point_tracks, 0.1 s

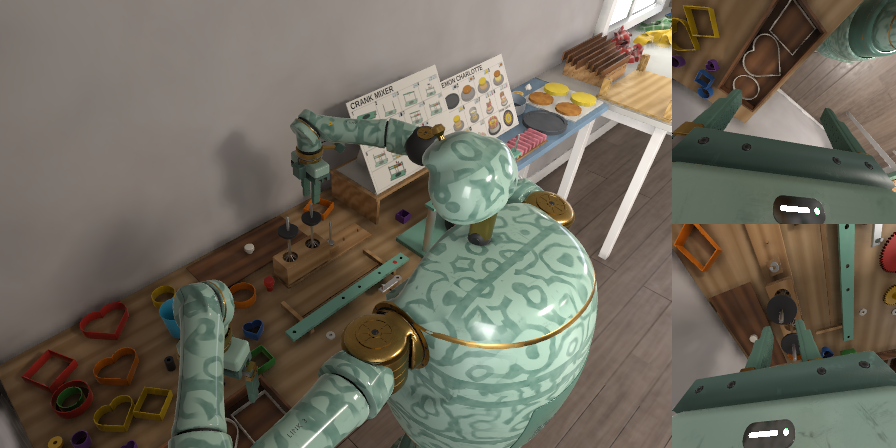R -68 -79 1430, 0 76 65, 61 52 -60, 32. L -203 287 936, 0 77 64, 95 20 -23, 110. Base. Camera 1943, 0 -76 -65
0: (308.8, 156.9, 1.351)
1: (304.5, 189.4, 1.445)
2: (315.6, 198.6, 1.414)
10: (211.2, 342.1, 0.859)
11: (254.6, 393.9, 0.921)
12: (188.7, 374.4, 0.951)
base: (0.000, 0.000, 0.000)

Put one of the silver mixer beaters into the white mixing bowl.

0: (309.0, 164.1, 1.372)
1: (304.8, 195.7, 1.466)
2: (315.8, 204.9, 1.434)
10: (211.2, 341.9, 0.860)
11: (254.6, 393.7, 0.922)
12: (188.8, 374.3, 0.952)
